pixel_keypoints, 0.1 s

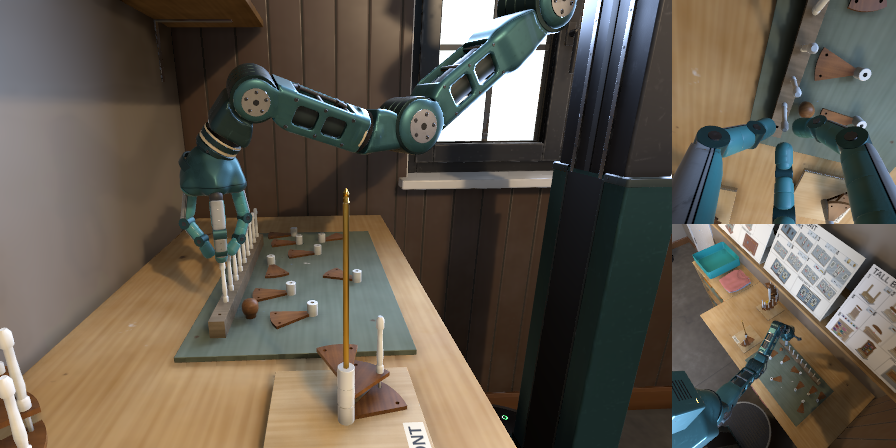R -181 40 609, 1 96 28, 98 4 -18, 20, tips 0 -18 153, 16 9 152, -15 9 152. Base. Camera 337, -1 -96 -28

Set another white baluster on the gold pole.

R379440507376550506396552507t500500500i500500500m500500500 B500500500
